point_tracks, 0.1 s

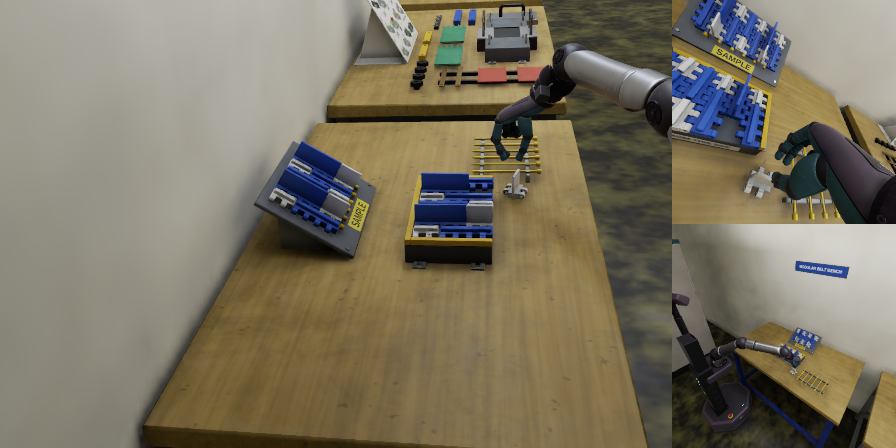R 385 -153 1715, 7 90 44, -86 -17 48, 16, tips 15 31 125, 24 62 126, 6 62 125, -10 40 66, -21 39 60. Base. Camera 766, -8 -89 -45
0: (512.8, 100.0, 1.662)
1: (519.2, 154.0, 1.706)
2: (503.3, 151.9, 1.723)
3: (0.015, 0.031, 0.125)
4: (0.024, 0.062, 0.126)
5: (0.006, 0.062, 0.125)
6: (-0.010, 0.040, 0.066)
7: (-0.021, 0.039, 0.060)
base: (0.000, 0.000, 0.000)

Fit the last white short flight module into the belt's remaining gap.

0: (516.3, 109.9, 1.674)
1: (523.0, 162.6, 1.721)
2: (506.7, 160.9, 1.736)
